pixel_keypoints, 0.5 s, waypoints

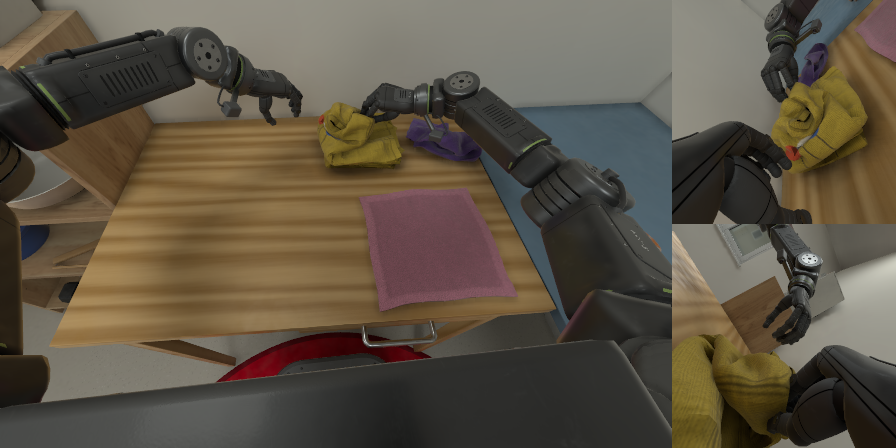R 73 -250 623, -57 14 81, -81 -25 -53, 0, tips 10 30 105, 19 41 105, 2 43 107, -11 38 103, -23 40 92. L -114 -236 569, 4 31 95, -88 45 -11, 40, tips 12 -13 104, 18 -65 106, 4 -66 105, -10 -66 102, -23 -68 92. Base. Head -6 57. Camera 1265, 0 -54 -84

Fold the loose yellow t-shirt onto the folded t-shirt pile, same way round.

R573308518538351518532346519t508539476i495478487m503485491r500500500l501501500 L433266501434347499462329502t501500500i500499499m500500500r500500500l500500500 B500500500 E500499
